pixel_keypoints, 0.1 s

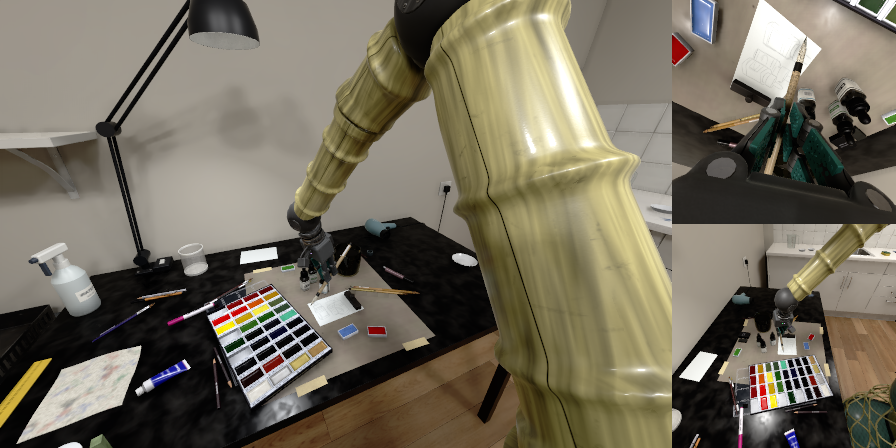R -25 151 757, 25 75 61, -69 -30 65, 10. Base. Camera 561, 0 -91 -42

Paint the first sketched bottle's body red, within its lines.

R484537487497578492493574484 B500500500
